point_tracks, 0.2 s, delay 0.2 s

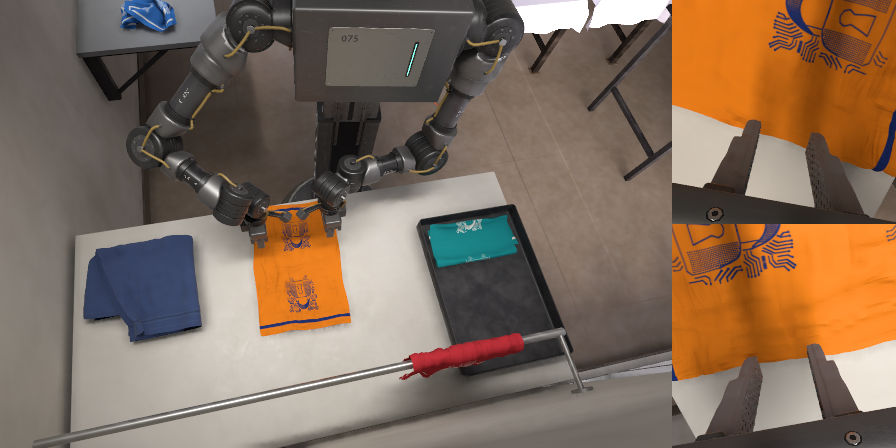R -225 41 1302, -5 49 87, 20 86 -47, 38. L -23 10 1331, -5 49 87, -20 -86 47, 38. Base. Camera 2089, 7 -40 -91
0: (254.7, 216.5, 1.197)
1: (258.1, 228.4, 1.316)
2: (260.4, 245.5, 1.288)
10: (329.0, 205.5, 1.226)
11: (325.7, 218.0, 1.344)
12: (329.3, 234.6, 1.317)
base: (0.000, 0.000, 0.000)

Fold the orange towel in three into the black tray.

0: (257.8, 224.8, 1.188)
1: (260.7, 236.1, 1.306)
2: (263.6, 253.4, 1.279)
10: (331.9, 211.5, 1.219)
11: (328.4, 223.9, 1.337)
12: (332.7, 240.5, 1.310)
base: (-0.016, 0.000, -0.042)
